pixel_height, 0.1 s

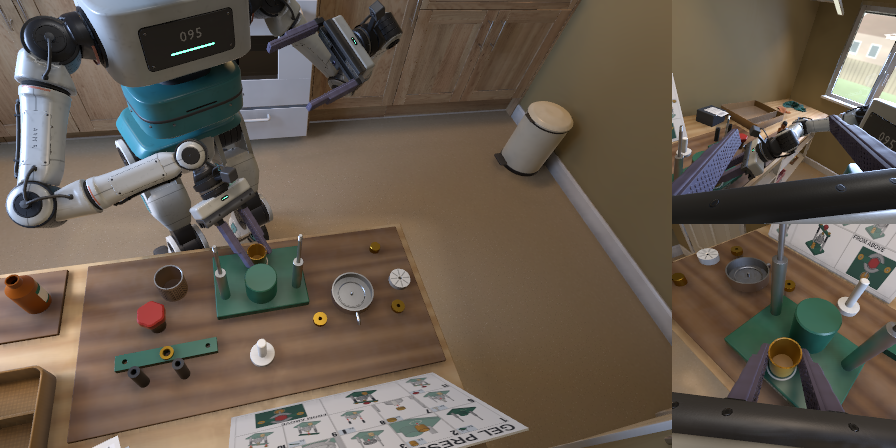R -83 798 470, 54 69 -48, -67 0 -75, 42. L -26 488 706, -75 8 -65, -62 -42 66, 128. Base. Camera 860, 10 81 58, 99 -12 0

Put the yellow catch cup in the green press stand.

R256254061500500500514
